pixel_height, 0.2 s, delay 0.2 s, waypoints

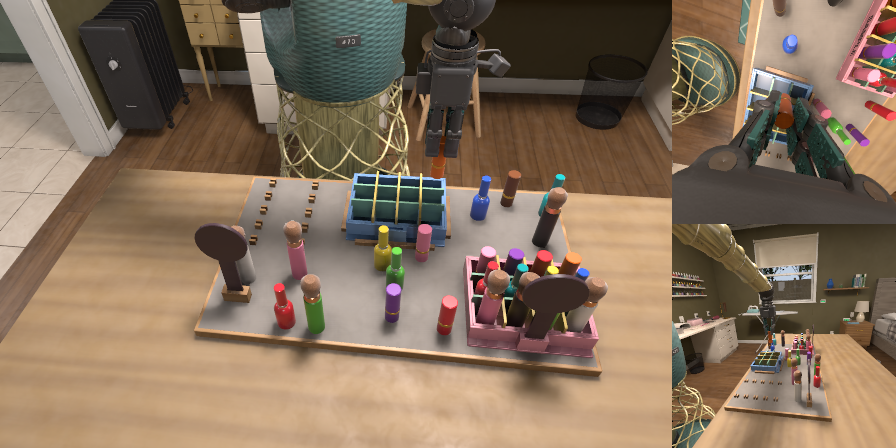R 151 482 639, 0 100 -1, -13 -1 -99, 20. Camera 679, -3 72 69, 100 5 0

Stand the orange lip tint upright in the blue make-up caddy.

R436145152500500500496
